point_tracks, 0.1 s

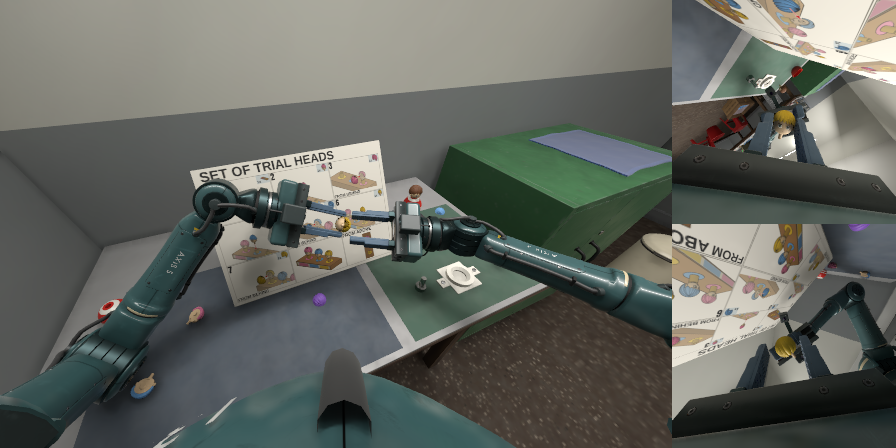R 41 8 449, -99 -8 8, -11 90 -42, 44. L 2 -1 437, 90 18 40, 19 -98 0, 30. Base. Camera 474, 0 -75 -66
0: (416.8, 231.9, 0.439)
1: (356.7, 212.8, 0.462)
2: (354.5, 241.7, 0.435)
10: (273.8, 210.1, 0.389)
11: (338.3, 209.9, 0.437)
12: (333.3, 234.9, 0.437)
base: (0.000, 0.000, 0.000)

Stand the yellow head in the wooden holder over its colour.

0: (416.7, 230.2, 0.444)
1: (356.7, 211.9, 0.461)
2: (355.4, 241.5, 0.439)
10: (276.5, 208.7, 0.378)
11: (338.5, 210.8, 0.440)
12: (334.7, 234.1, 0.435)
